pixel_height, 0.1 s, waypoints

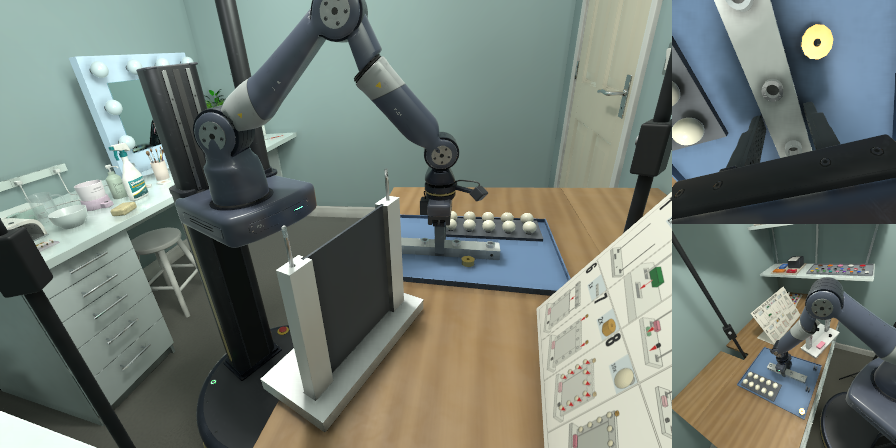R 202 424 732, 0 100 0, -33 0 -94, 47. Base. Camera 454, -5 43 90, 99 12 0

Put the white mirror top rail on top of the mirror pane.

R440241031500501501453 B500500500
